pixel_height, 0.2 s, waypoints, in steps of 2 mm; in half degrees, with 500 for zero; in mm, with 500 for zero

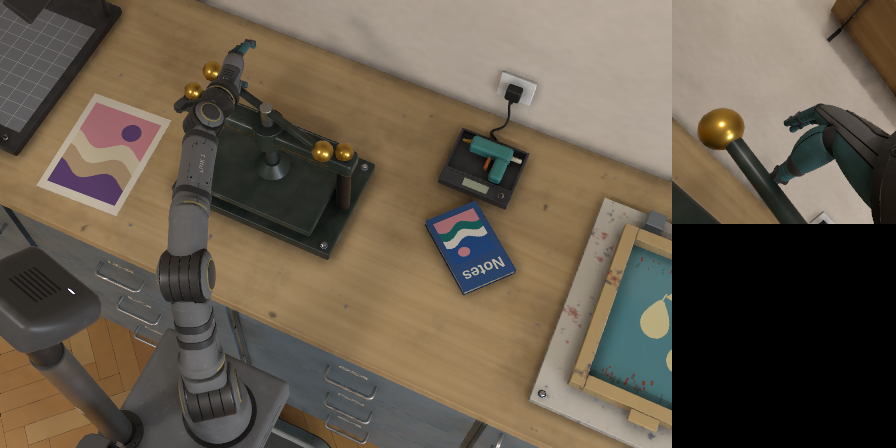R -182 1462 1076, 21 81 55, 26 -59 77, 68, tips 0 9 105, 18 89 104, 3 90 105. Camera 2645, 1 90 44, 100 -1 0

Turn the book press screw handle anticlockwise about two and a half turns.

R231095591497499502513t519484499i500500500m500500500
